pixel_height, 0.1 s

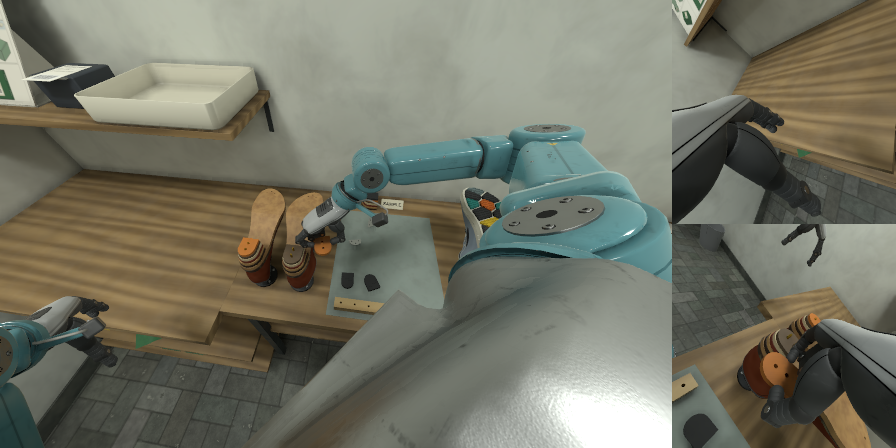R -33 450 319, 1 100 -1, -98 1 -18, 23, tips 17 21 107, 17 72 107, 6 45 63. L -426 441 117, 0 100 0, 67 0 -74, 96, tips 15 12 123, 21 -106 124, 4 -106 125. Base. Head -42 49. Camera 628, 0 76 65, 100 0 0

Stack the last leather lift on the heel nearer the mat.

R301242194500526501485t501509497i501491497m500500500 L103332187 E501500
